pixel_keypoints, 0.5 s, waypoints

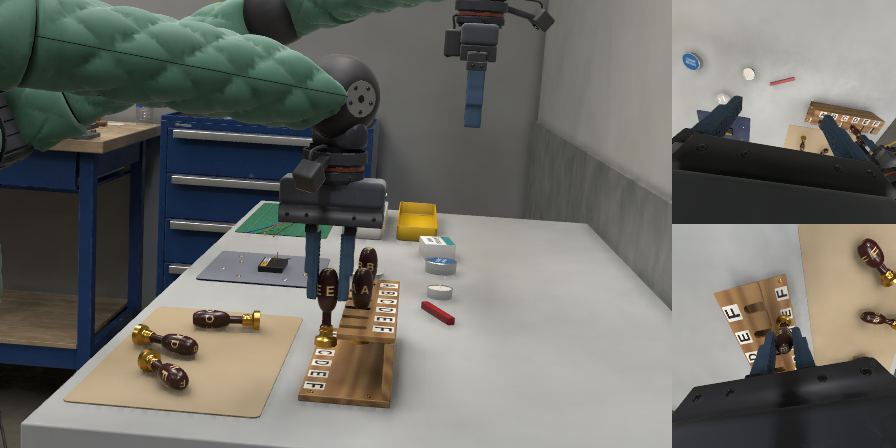R -9 70 1092, -5 98 18, -100 -7 7, 23. L 185 -147 1356, -6 98 18, -13 17 -98, 110. Camera 362, 6 -98 -17

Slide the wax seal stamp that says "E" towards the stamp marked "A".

R502431499505595500487593499 L642203499635342499634333499
